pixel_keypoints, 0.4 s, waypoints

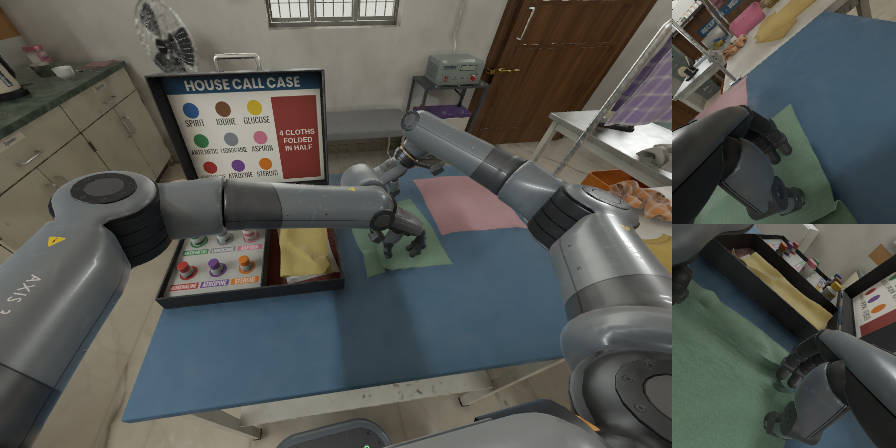R 122 -57 719, -1 70 71, -98 12 -14, 39, tips 16 19 123, 26 74 125, 6 75 125, -13 41 67. L 157 66 602, 0 71 71, -98 14 -13, 40, tips 17 -19 124, 26 -75 124, 6 -75 125, -13 -40 67. Base. Head -11 46. Camera 502, 0 -70 -72

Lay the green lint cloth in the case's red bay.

R545420508550469507531474509t500500500i500500500m500500499r500500500 L572489511552544510573540508t500500500i500501501m500500500r500499499
